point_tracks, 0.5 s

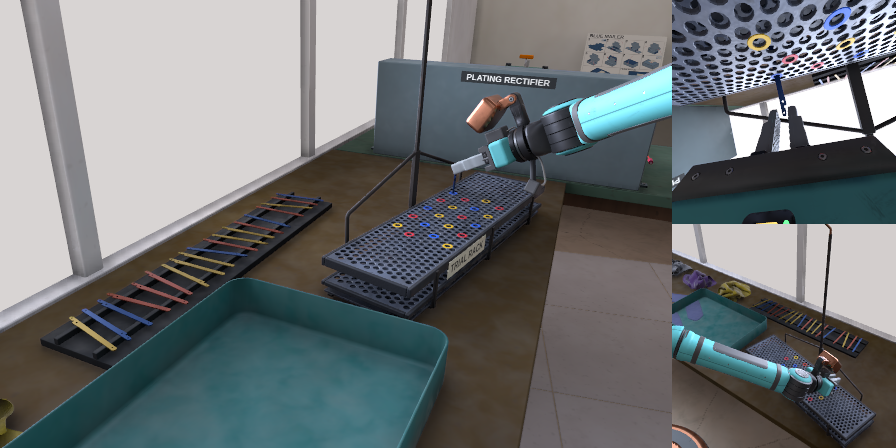R 253 -116 1081, -71 24 67, -61 28 -74, 13. Base. Camera 438, 2 -92 -39
0: (514.9, 145.9, 1.002)
1: (463.3, 164.1, 1.094)
2: (456.2, 167.4, 1.069)
base: (0.000, 0.000, 0.000)

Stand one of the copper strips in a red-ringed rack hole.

0: (507.7, 116.9, 0.913)
1: (457.6, 146.4, 1.009)
2: (447.2, 145.4, 0.987)
